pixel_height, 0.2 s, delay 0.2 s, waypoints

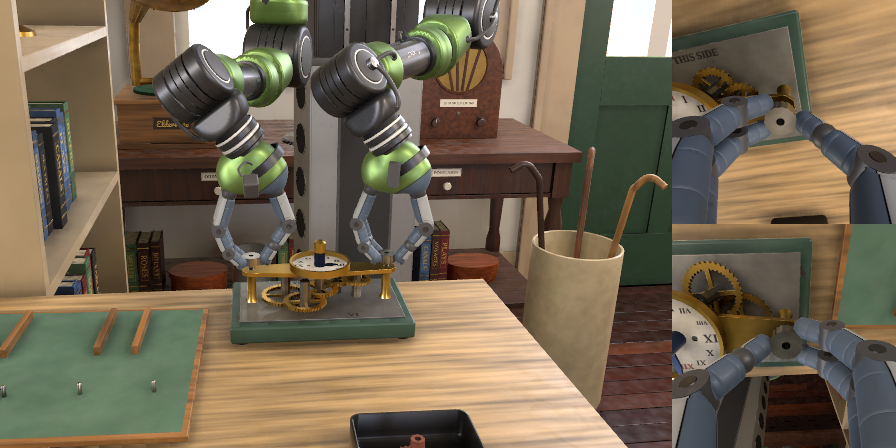R -105 343 885, -1 100 -1, -98 -1 -18, 16, tips 0 -17 145, 12 16 147, -12 15 147. L 79 342 904, -4 100 1, 98 4 -17, 16, tips 0 16 145, 12 -17 146, -12 -17 146. Base. Camera 441, 1 32 95, 100 -2 0

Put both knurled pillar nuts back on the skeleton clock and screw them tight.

R252253097500511500485t500507497i500492497m500494498 L388250099500512499485t500492497i500507498m500507498 B499500500
